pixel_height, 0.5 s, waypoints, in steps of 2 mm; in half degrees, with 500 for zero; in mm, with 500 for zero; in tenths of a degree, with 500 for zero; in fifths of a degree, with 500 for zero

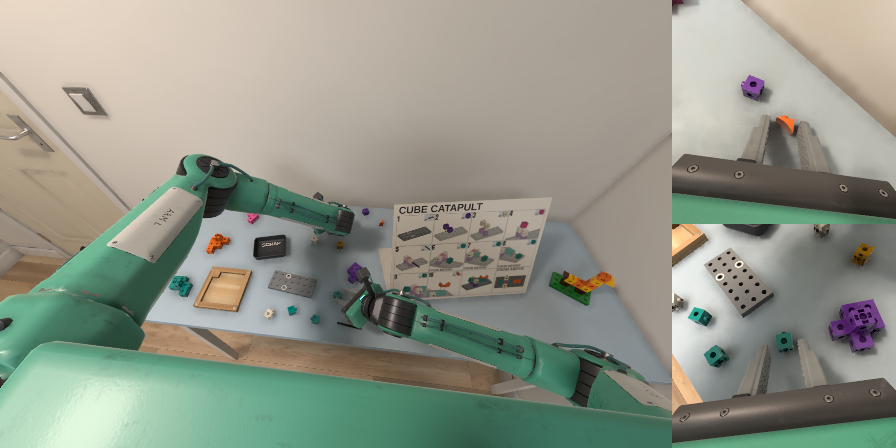R 22 669 285, -52 70 49, 69 1 72, 32. L -62 691 592, -37 70 62, 85 -2 53, 32. Base. Head 6 50. Camera 1489, 0 77 64, 100 0 0

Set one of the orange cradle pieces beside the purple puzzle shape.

R343296410500500500468 L319220399500500500468 B500500500
